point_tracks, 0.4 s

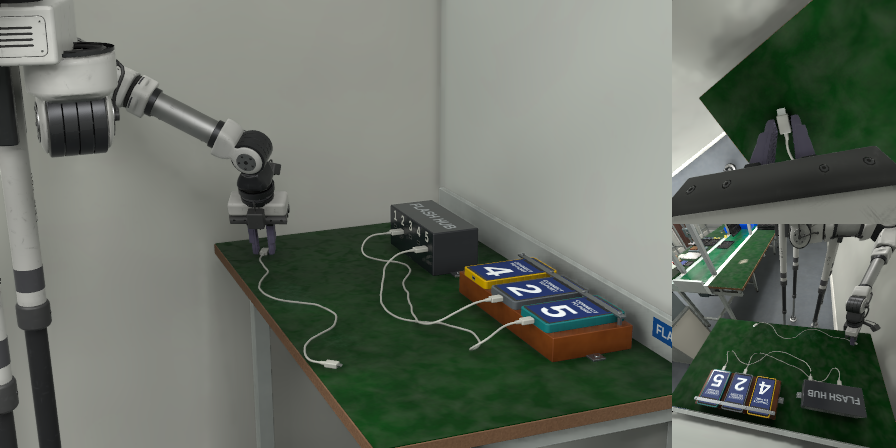R -142 45 2096, 6 80 60, 99 1 -11, 21. Base. Camera 1403, -2 -96 -29
0: (256.7, 196.6, 2.024)
1: (252.8, 245.8, 2.098)
2: (273.3, 246.0, 2.094)
base: (0.000, 0.000, 0.000)

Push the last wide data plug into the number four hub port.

0: (256.6, 195.2, 2.023)
1: (257.9, 244.4, 2.096)
2: (268.0, 244.5, 2.094)
